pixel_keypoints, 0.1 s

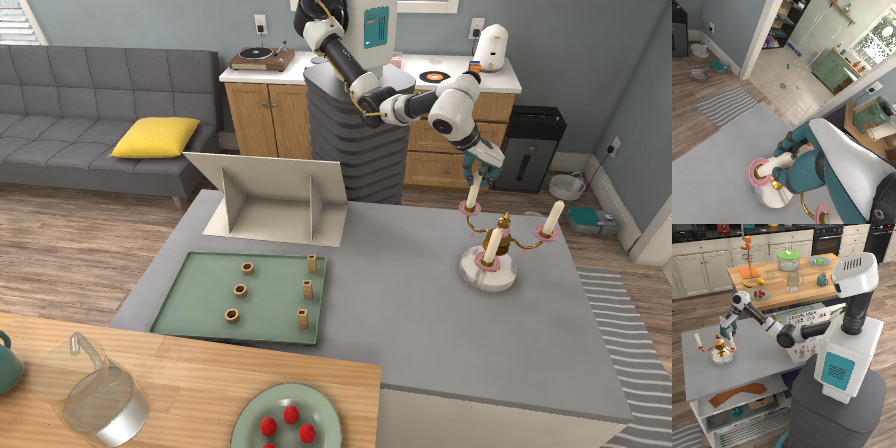R 346 -107 941, 4 71 70, 100 -7 2, 12, tips 15 33 125, 25 59 126, 6 60 125, -10 43 56, -22 42 51. Base. Camera 798, -3 -74 -68

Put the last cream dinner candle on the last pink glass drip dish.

R650372502634436501643434501t502516495i498490497m500493497r500500500l500500500 B500500500
